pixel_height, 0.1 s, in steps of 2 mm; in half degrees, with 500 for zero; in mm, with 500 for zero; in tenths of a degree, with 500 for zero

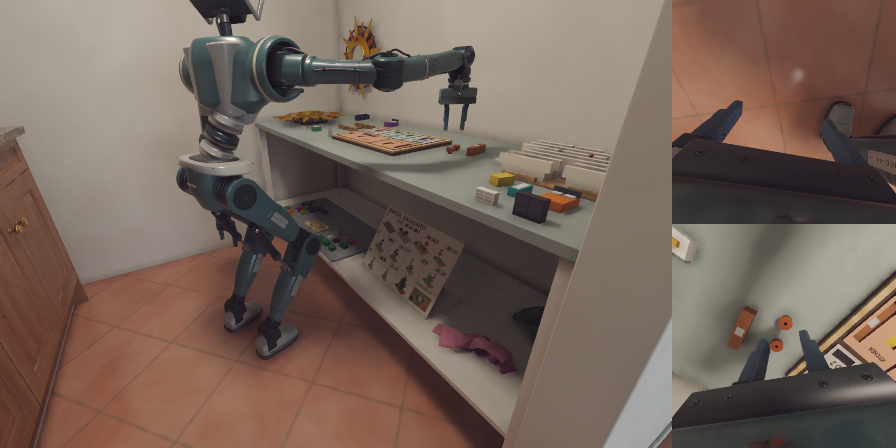R 393 192 1137, 0 100 0, -99 0 13, 42. L -585 790 1488, -1 100 0, 76 1 -65, 110. Base. Camera 1084, -2 43 90, 100 3 0

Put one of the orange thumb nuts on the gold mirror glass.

R451134432501501500500 L228240147 B500500500
